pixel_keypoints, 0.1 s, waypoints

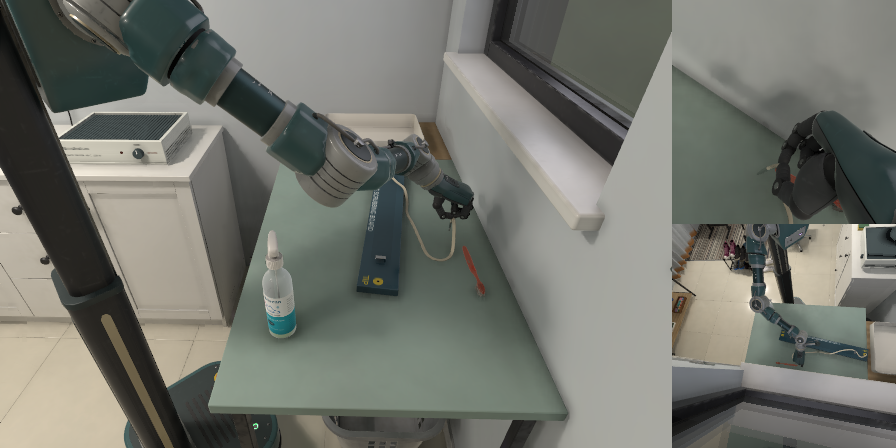R 289 -10 993, 13 81 58, 99 -8 -12, 0, tips 18 40 107, 20 51 108, 7 45 64, -10 43 57, -22 42 52. Base. Camera 638, -1 -81 -58

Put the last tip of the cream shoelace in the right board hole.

R618429501612493501620492501t500505497i499496497m500500500r500500500l500500500 B501501500
